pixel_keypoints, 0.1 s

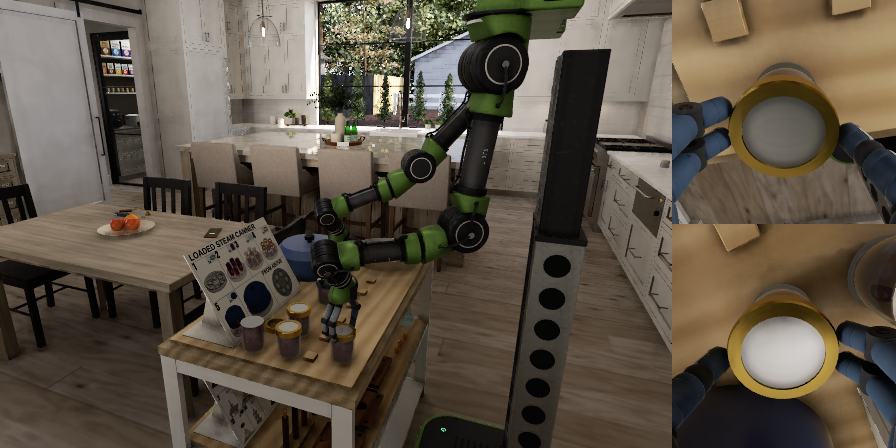R 8 160 1576, -1 96 28, -66 21 -73, 70, tips 0 -45 145, 12 43 146, -12 42 146. L 17 286 1168, -1 96 28, 64 -20 74, 70, tips 0 45 145, 12 -43 147, -12 -43 146. Base. Camera 1516, 0 -96 -29

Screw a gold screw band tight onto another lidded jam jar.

R502517499505556509497571489t500492500i500508500m500509500 L506594500509641512501669486t500509500i500492500m500492500 B500500500
